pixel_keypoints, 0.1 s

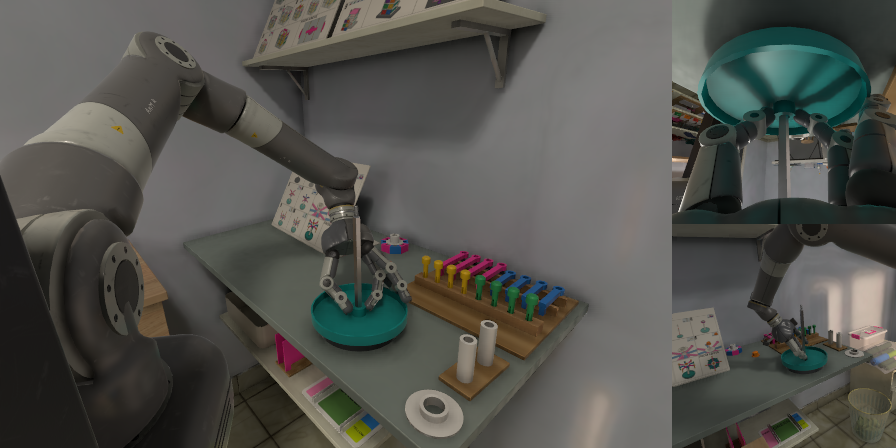R 45 162 724, 16 96 -24, 98 -13 14, 24, tips 0 -24 176, 30 110 169, 0 23 178, -30 94 176. Base. Camera 444, -4 -94 -33

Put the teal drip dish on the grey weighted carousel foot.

R511530499509615499531609500t500498500i500500501m500502500r500500500 B500500500
